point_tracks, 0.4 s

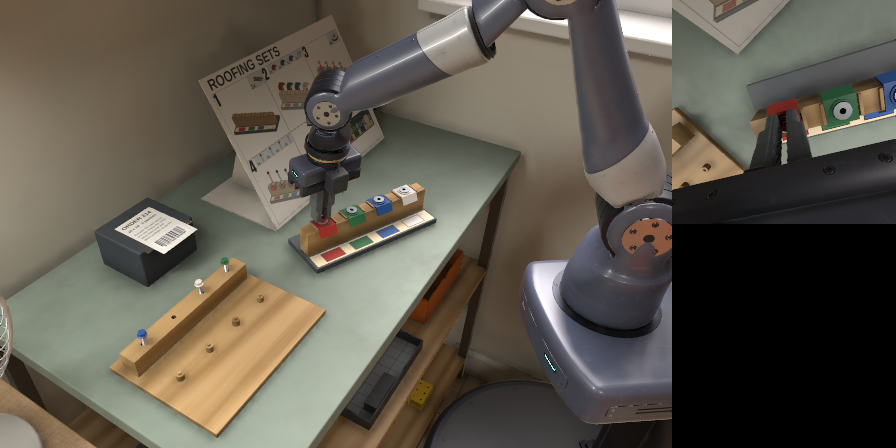R -26 -21 989, -9 71 70, 83 -33 44, 9. Base. Camera 672, 1 -79 -61
0: (325.3, 155.6, 0.905)
1: (312.9, 213.6, 0.983)
2: (327.1, 208.2, 0.996)
base: (0.000, 0.000, 0.000)

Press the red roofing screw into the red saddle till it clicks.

0: (324.7, 154.9, 0.904)
1: (314.8, 212.1, 0.984)
2: (324.6, 208.4, 0.993)
